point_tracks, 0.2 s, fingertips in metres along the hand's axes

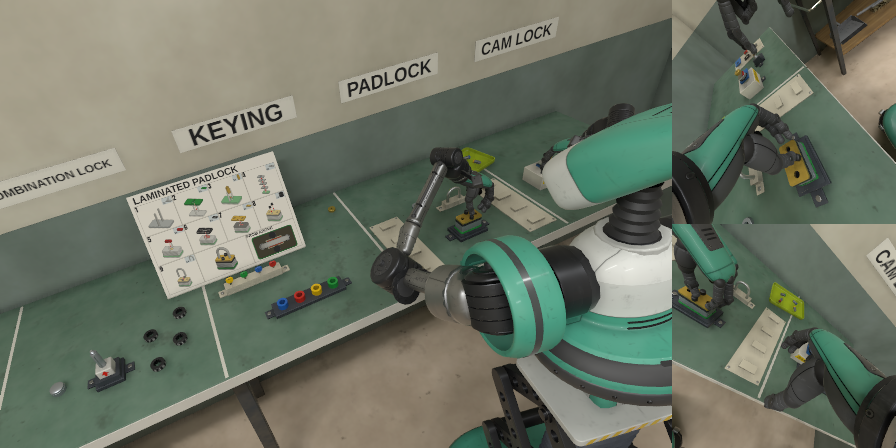R 601 -126 1123, 14 77 62, -39 -53 75, 82, tips 15 -2 124, 24 95 125, 7 95 125, -10 40 66, -22 39 59. L 402 -43 1191, 12 78 61, -91 34 -25, 19, tips 15 -29 125, 24 -63 125, 6 -64 125, -10 -40 66, -21 -39 59. Camera 1701, -13 -77 -62
0: (568.6, 135.8, 1.048)
1: (574.9, 184.9, 1.085)
2: (544.6, 167.8, 1.161)
3 thumb: (0.015, -0.002, 0.124)
4 index: (0.024, 0.095, 0.125)
5 middle: (0.007, 0.095, 0.125)
6 ring: (-0.010, 0.040, 0.066)
7 little: (-0.022, 0.039, 0.059)
10: (480.3, 171.6, 1.117)
11: (470.6, 210.0, 1.186)
12: (482.0, 205.5, 1.196)
13 thumb: (0.015, -0.029, 0.125)
14 index: (0.024, -0.063, 0.125)
15 middle: (0.006, -0.064, 0.125)
16 ring: (-0.010, -0.040, 0.066)
17 little: (-0.021, -0.039, 0.059)

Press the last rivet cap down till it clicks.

0: (568.3, 135.5, 1.050)
1: (574.6, 184.7, 1.086)
2: (544.4, 167.6, 1.163)
5 middle: (0.007, 0.096, 0.125)
7 little: (-0.021, 0.040, 0.059)
10: (478.5, 167.9, 1.117)
11: (469.6, 206.4, 1.186)
12: (480.6, 201.9, 1.195)
13 thumb: (0.015, -0.031, 0.125)
17 little: (-0.021, -0.040, 0.059)
